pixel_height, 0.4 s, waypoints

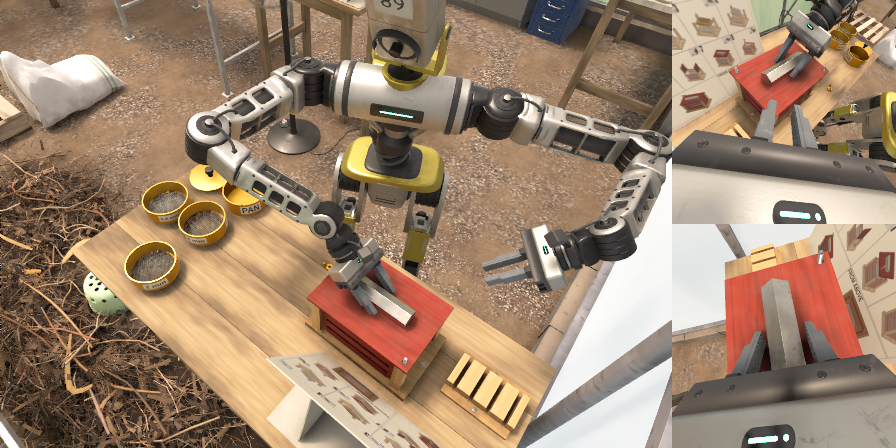R 105 837 456, 55 71 -45, -64 0 -77, 56. L 306 722 448, -82 57 2, 3 0 100, 22. Base. Camera 1012, 1 79 62, 100 -1 0

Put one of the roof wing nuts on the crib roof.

R380292195 L489272290 B500500500
